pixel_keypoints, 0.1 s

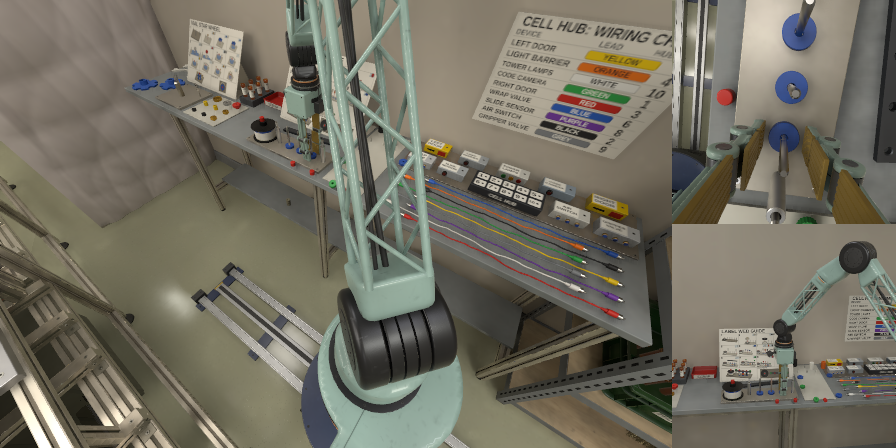R -94 -282 973, 0 63 77, 58 -63 52, 46. Base. Camera 612, 0 -63 -77

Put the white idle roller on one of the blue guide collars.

R472343494469394494480382494 B500500500
